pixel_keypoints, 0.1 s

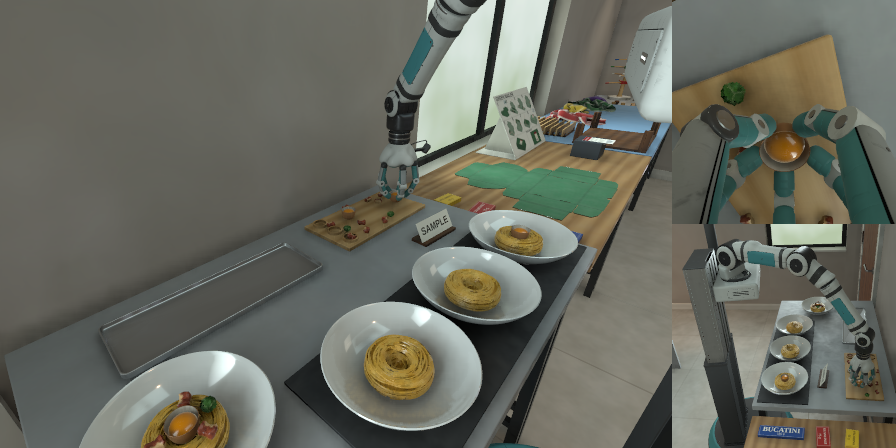R 179 -95 1045, 3 89 46, -47 42 -78, 36, tips 0 -24 147, 24 -7 147, 16 22 147, -16 22 147, -24 -7 147. Base. Camera 456, -3 -89 -46

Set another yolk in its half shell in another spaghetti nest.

R563377473563435469559442479t500504498i495502498m496494498r504495498l505502498 B500500500
